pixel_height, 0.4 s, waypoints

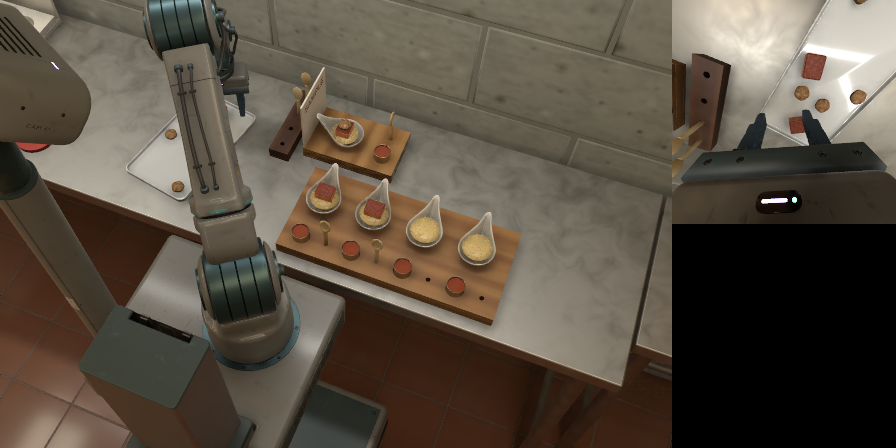R -249 1210 1049, 1 100 0, -100 1 -8, 52. Base. Camera 1279, -1 85 53, 100 1 0

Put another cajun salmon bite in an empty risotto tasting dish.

R217103046501493500500 B500500500
